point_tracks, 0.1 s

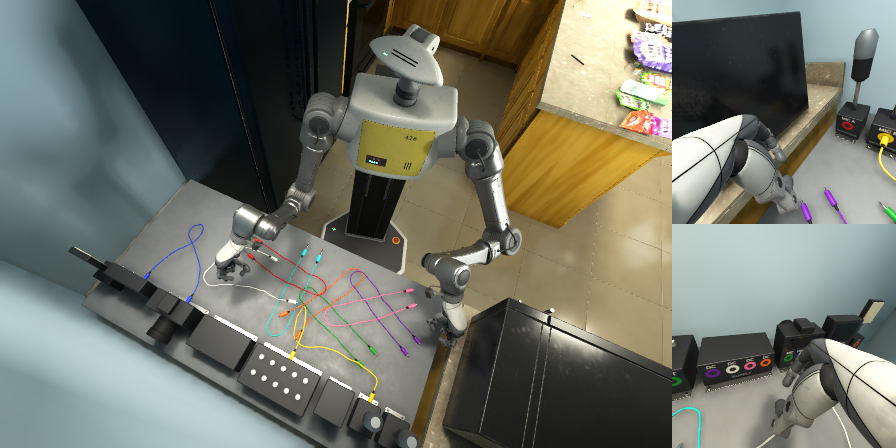R -338 182 1112, 14 74 65, -91 35 -20, 10, tips 17 32 122, 18 70 123, 7 47 80, -11 44 71. L 317 351 1033, -35 61 71, -56 -74 37, 10, tips 17 -32 122, 18 -70 124, 7 -47 80, -11 -43 71. Base. Camera 1229, 4 -47 -88
0: (223.5, 252.0, 1.033)
1: (240.5, 274.3, 1.115)
2: (232.1, 277.6, 1.109)
3: (0.017, 0.032, 0.122)
4: (0.018, 0.070, 0.123)
5: (0.007, 0.047, 0.080)
6: (-0.011, 0.044, 0.071)
10: (457.8, 318.0, 0.948)
11: (431.5, 329.3, 1.039)
12: (437.8, 337.4, 1.028)
13: (0.017, -0.032, 0.122)
14: (0.018, -0.070, 0.124)
15: (0.007, -0.047, 0.080)
16: (-0.011, -0.043, 0.071)
base: (0.000, 0.000, 0.000)

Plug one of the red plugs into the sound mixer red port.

0: (234.0, 249.6, 1.025)
1: (251.4, 270.7, 1.110)
2: (243.4, 275.2, 1.102)
10: (457.8, 318.0, 0.948)
11: (431.5, 329.3, 1.039)
12: (437.7, 337.3, 1.028)
13: (0.017, -0.033, 0.122)
14: (0.018, -0.070, 0.123)
